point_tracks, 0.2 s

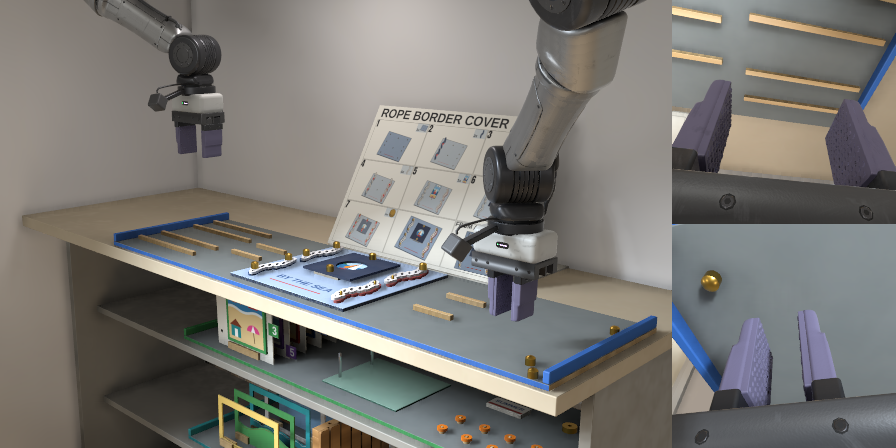R 227 106 1090, 0 97 23, -70 -16 69, 22. L -256 -141 1581, 1 97 22, -70 -16 69, 67. Base. Camera 415, 0 -97 -22
0: (514.9, 214.7, 1.063)
1: (524.7, 309.0, 1.075)
2: (497.3, 301.7, 1.104)
10: (195.6, 83.0, 1.554)
11: (184.9, 145.6, 1.612)
12: (212.3, 149.9, 1.551)
base: (0.000, 0.000, 0.000)

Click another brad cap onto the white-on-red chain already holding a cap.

0: (532.9, 222.2, 1.017)
1: (543.0, 320.6, 1.029)
2: (513.9, 312.7, 1.058)
10: (195.6, 83.0, 1.555)
11: (184.9, 145.6, 1.612)
12: (212.3, 149.9, 1.551)
